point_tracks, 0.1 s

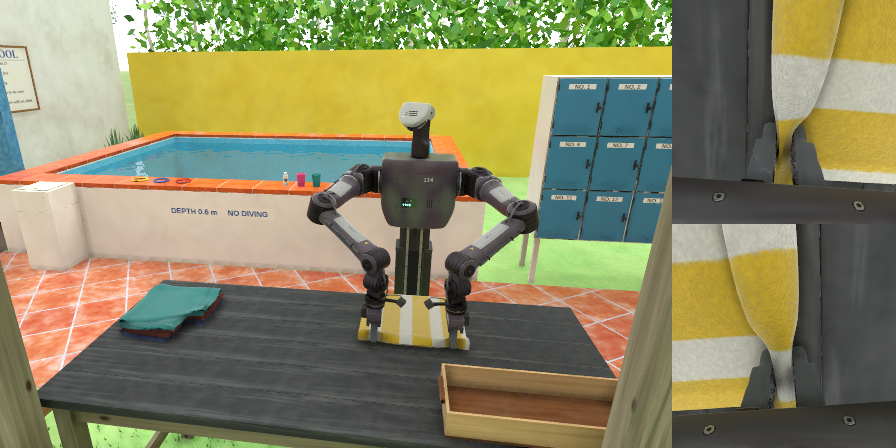R 130 382 1529, 0 94 34, -16 34 -93, 14. L 386 394 1490, 1 94 34, 16 -34 93, 12. Base. Camera 898, -1 -94 -34
0: (374.1, 304.3, 1.488)
1: (373.5, 332.4, 1.545)
2: (372.7, 338.1, 1.513)
10: (454.3, 310.1, 1.449)
11: (450.9, 339.0, 1.504)
12: (451.7, 344.6, 1.475)
base: (0.000, 0.000, 0.000)

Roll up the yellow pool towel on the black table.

0: (374.1, 304.2, 1.488)
1: (373.5, 332.5, 1.544)
2: (372.7, 337.9, 1.514)
10: (454.3, 310.0, 1.450)
11: (450.9, 339.1, 1.504)
12: (451.7, 344.3, 1.476)
